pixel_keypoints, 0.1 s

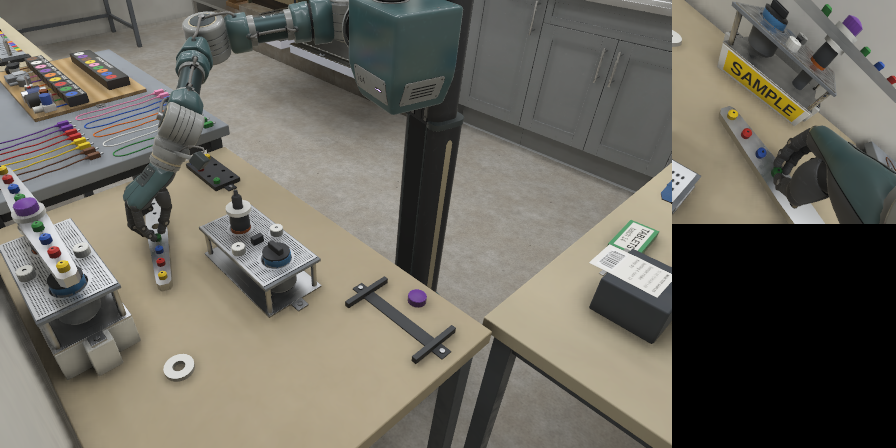R -365 14 1013, 1 79 61, -76 40 -50, 5, tips 15 39 123, 24 60 126, 6 58 125, -10 42 59, -21 41 54. Base. Camera 1458, -1 -80 -60

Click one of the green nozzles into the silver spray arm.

R306435501329504502315513499t500497500i500503500m500502500r500500500l500500500 B500500500
